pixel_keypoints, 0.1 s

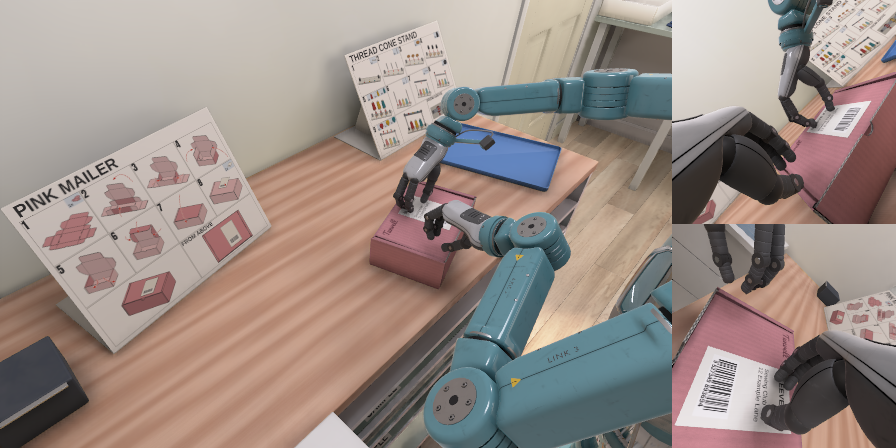R 177 -48 981, -1 76 65, -79 39 -47, 31, tips 15 24 124, 22 70 125, 4 70 125. L 200 29 848, -26 46 85, 55 79 -26, 16, tips 15 -31 124, 21 -63 126, 5 -63 125. Base. Camera 698, 0 -76 -65

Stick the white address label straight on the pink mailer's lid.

R592393491594455493576470490t501500501i500500500m500504502 L636475501608531501599512500t500500500i500500500m500500500 B500500500
